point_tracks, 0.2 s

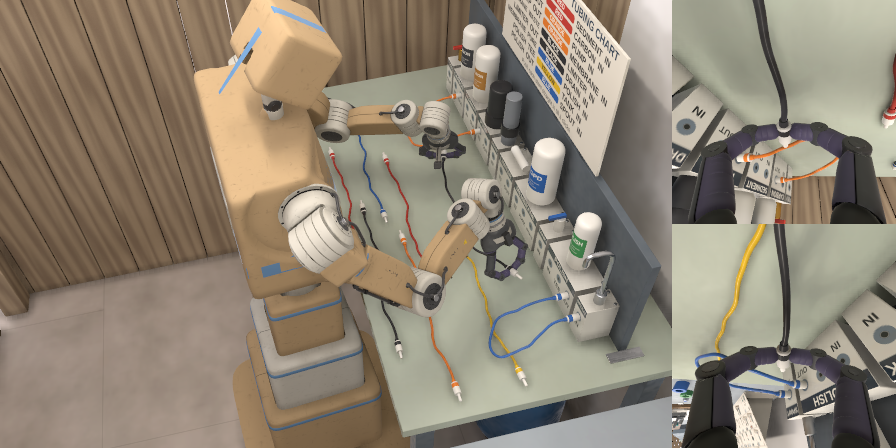R 412 115 1688, 40 77 49, 77 -58 27, 9, tips 0 -13 129, 0 12 130. L 295 -182 1967, 23 31 92, -97 1 24, 9, tips 0 13 129, 0 -12 130. Base. Camera 1428, -7 -67 -74
0: (496.0, 232.8, 1.629)
1: (506.8, 275.7, 1.684)
2: (515.5, 268.4, 1.692)
3: (0.000, -0.013, 0.129)
4: (0.000, 0.012, 0.130)
10: (438.8, 137.6, 1.856)
11: (438.0, 156.3, 1.970)
12: (448.6, 156.0, 1.963)
13: (0.000, 0.013, 0.129)
14: (0.000, -0.012, 0.130)
base: (0.000, 0.000, 0.000)

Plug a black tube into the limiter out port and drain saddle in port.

0: (495.2, 230.7, 1.622)
1: (509.1, 270.9, 1.681)
2: (514.1, 265.1, 1.688)
3: (0.000, -0.008, 0.127)
4: (0.000, 0.004, 0.125)
10: (437.5, 134.8, 1.851)
11: (441.1, 153.8, 1.963)
12: (448.4, 154.3, 1.956)
13: (0.000, 0.008, 0.126)
14: (0.000, -0.004, 0.126)
